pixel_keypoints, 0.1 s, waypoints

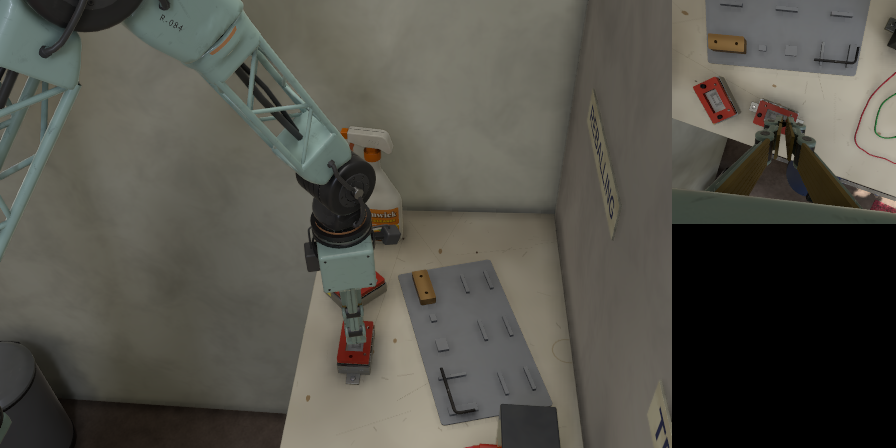R 32 179 1240, 10 73 68, 10 67 -73, 7. Camera 1059, -9 -73 -67

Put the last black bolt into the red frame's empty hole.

R507598495510664492515676497
